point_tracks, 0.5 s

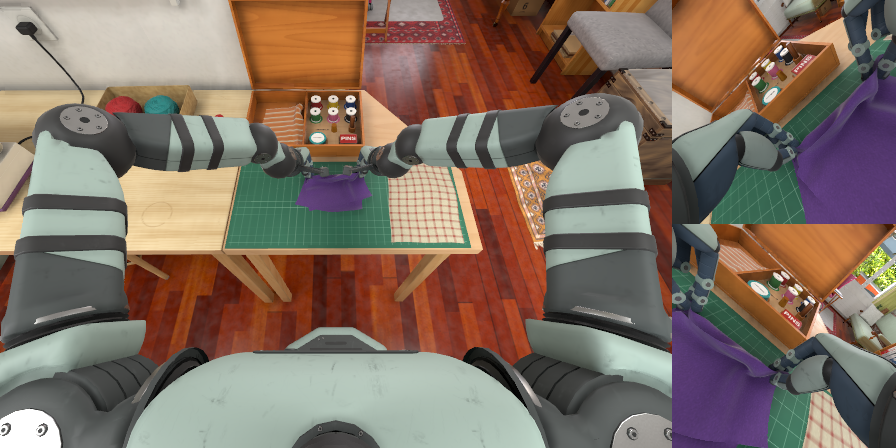R 66 -140 740, -21 43 88, -1 -90 44, 0, tips 10 33 105, 21 41 105, 5 46 106, -9 35 49. L -74 -136 740, 16 44 88, 0 89 -45, 0, tips 13 -36 103, 20 -44 106, 5 -45 103, -8 -35 48. Base. Head 0 62. Camera 1368, 0 -46 -89
0: (374.2, 140.9, 0.635)
1: (359.5, 174.5, 0.736)
2: (359.2, 168.5, 0.744)
3: (0.010, 0.033, 0.105)
4: (0.021, 0.041, 0.105)
5: (0.005, 0.046, 0.106)
6: (-0.009, 0.035, 0.049)
10: (295.0, 141.9, 0.634)
11: (307.6, 176.0, 0.735)
12: (307.9, 170.1, 0.744)
13: (0.013, -0.036, 0.103)
14: (0.020, -0.044, 0.106)
15: (0.005, -0.045, 0.103)
16: (-0.008, -0.035, 0.048)
base: (0.000, 0.000, 0.000)
head: (-0.001, 1.084)

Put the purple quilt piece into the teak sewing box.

0: (374.2, 140.9, 0.635)
1: (359.9, 180.4, 0.727)
2: (358.8, 162.9, 0.753)
3: (0.012, 0.014, 0.105)
4: (0.020, 0.064, 0.106)
5: (0.005, 0.065, 0.106)
6: (-0.009, 0.034, 0.056)
10: (295.0, 141.9, 0.634)
11: (307.2, 182.0, 0.727)
12: (308.2, 164.4, 0.753)
13: (0.013, -0.013, 0.104)
14: (0.020, -0.065, 0.105)
15: (0.005, -0.065, 0.105)
16: (-0.008, -0.033, 0.055)
